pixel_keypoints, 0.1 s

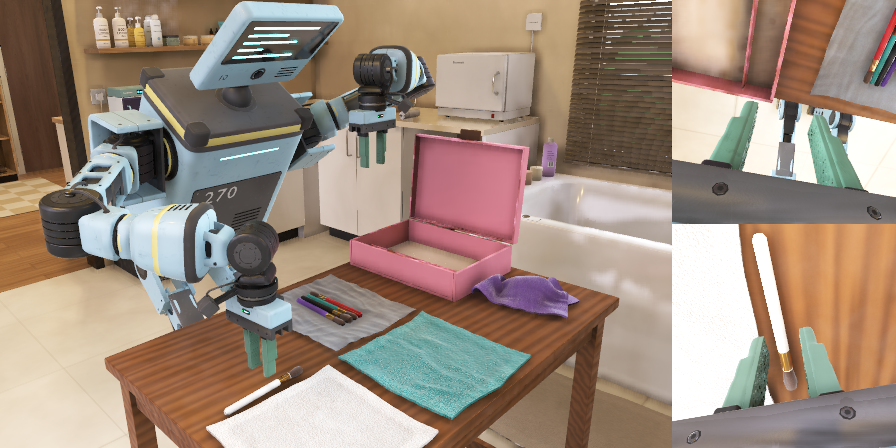R -124 234 943, 2 95 31, -75 -19 64, 27. L 87 -150 1336, 2 95 32, -72 24 -65, 44. Base. Camera 1287, -3 -95 -31

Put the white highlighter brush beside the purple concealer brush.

R420623502434727500416712502 L535328500 B500500500
